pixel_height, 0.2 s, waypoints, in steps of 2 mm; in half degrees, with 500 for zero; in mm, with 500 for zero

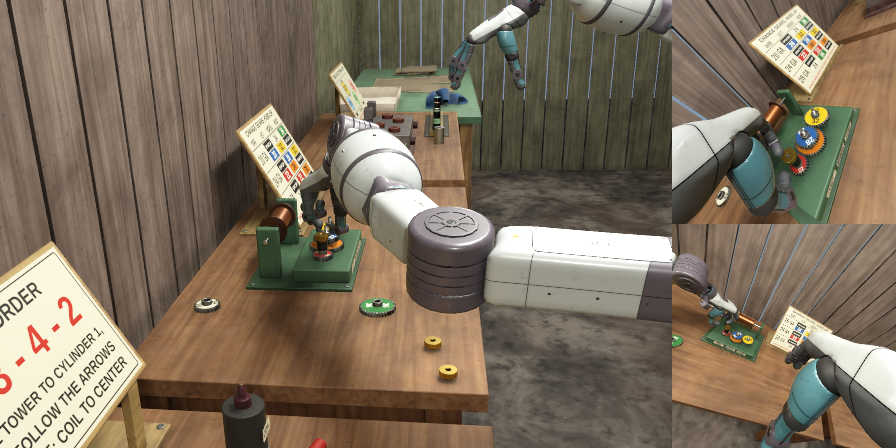R 331 252 1595, 0 100 0, -95 0 32, 119, tips 21 -14 152, 30 130 154, 6 130 155. L -44 524 1401, 0 100 1, 70 1 -72, 16, tips 24 -32 133, 26 -80 135, 9 -55 79. Camera 1483, -1 34 94, 100 4 0

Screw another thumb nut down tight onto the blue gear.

R487081616500500500500 L336237481500492500511t501508500i499491499m500502509
